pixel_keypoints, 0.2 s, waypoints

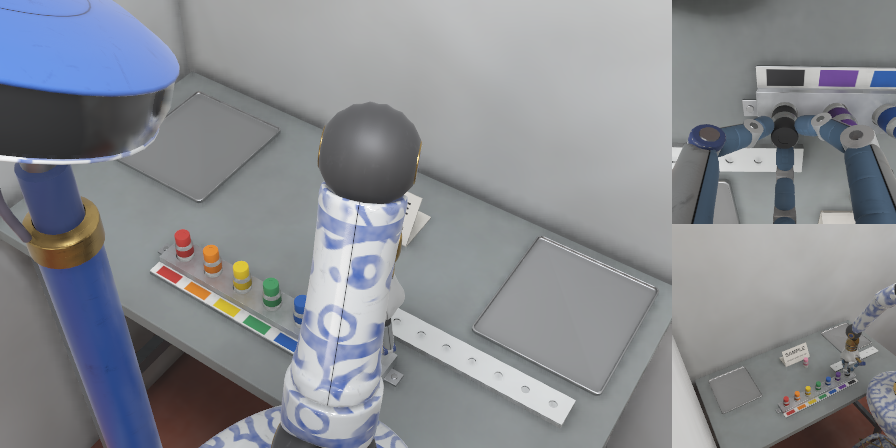R 51 170 1312, 1 69 72, -44 -65 63, 23, tips 0 -19 146, 18 10 146, -16 11 146. Base. Camera 1134, 0 -69 -72

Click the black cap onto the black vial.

R535592500541688498525651502t500494500i504502500m495503500 B500500500
